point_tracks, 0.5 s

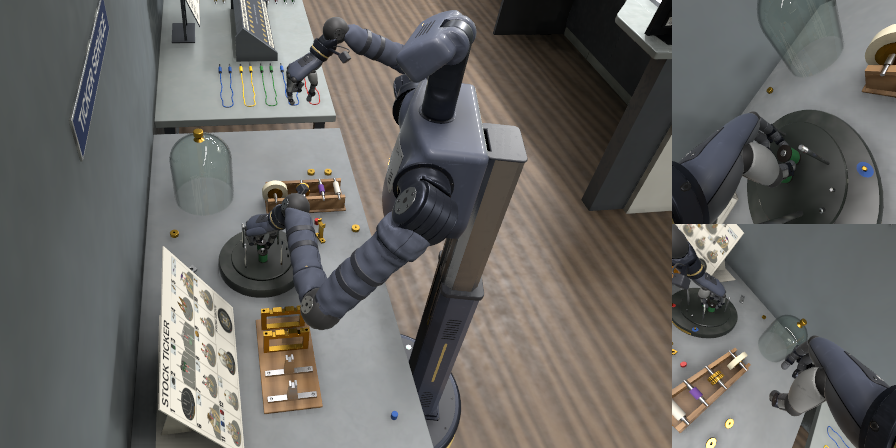R -104 -369 1764, -9 71 70, -89 25 -37, 23, tips 15 21 124, 15 73 125, 7 44 74, -10 40 66, -21 39 59. L -211 55 1695, -7 70 71, 94 28 -18, 10, tips 15 -30 124, 15 -65 125, 6 -45 62, -10 -43 56, -22 -42 51. Base. Camera 1311, 8 -71 -70
0: (301.6, 61.8, 1.680)
1: (306.3, 97.0, 1.772)
2: (293.1, 99.6, 1.756)
3: (0.015, 0.021, 0.124)
4: (0.015, 0.073, 0.125)
5: (0.007, 0.044, 0.074)
6: (-0.010, 0.040, 0.066)
7: (-0.021, 0.039, 0.059)
10: (259.9, 212.2, 1.610)
11: (265.5, 243.8, 1.693)
12: (255.9, 240.8, 1.698)
13: (0.015, -0.030, 0.124)
14: (0.015, -0.065, 0.125)
15: (0.006, -0.045, 0.062)
16: (-0.010, -0.043, 0.056)
17: (-0.022, -0.042, 0.051)
base: (0.000, 0.000, 0.000)

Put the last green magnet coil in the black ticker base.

0: (301.6, 61.9, 1.680)
1: (306.3, 97.0, 1.772)
2: (293.0, 99.6, 1.756)
4: (0.015, 0.072, 0.125)
5: (0.007, 0.044, 0.073)
6: (-0.010, 0.040, 0.065)
10: (260.0, 214.1, 1.615)
11: (266.1, 245.7, 1.698)
12: (255.2, 242.3, 1.704)
13: (0.015, -0.027, 0.124)
14: (0.015, -0.068, 0.125)
16: (-0.010, -0.043, 0.055)
17: (-0.021, -0.041, 0.051)
